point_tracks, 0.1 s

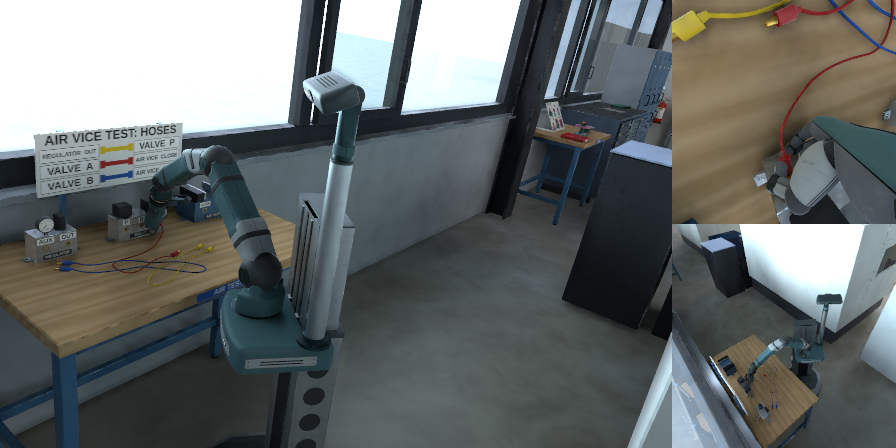R -645 -1 2003, -16 20 97, -49 84 -25, 0, tips 21 36 103, 19 59 107, 6 45 63. Base. Camera 861, 15 -92 -36
0: (152.5, 215.9, 1.887)
1: (159.2, 220.4, 2.005)
2: (156.1, 225.1, 2.000)
3: (0.021, 0.036, 0.103)
4: (0.019, 0.059, 0.107)
5: (0.006, 0.045, 0.063)
base: (0.000, 0.000, 0.000)

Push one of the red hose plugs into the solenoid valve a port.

0: (151.3, 213.9, 1.891)
1: (158.0, 218.3, 2.010)
2: (154.8, 222.9, 2.005)
3: (0.020, 0.054, 0.093)
4: (0.023, 0.038, 0.093)
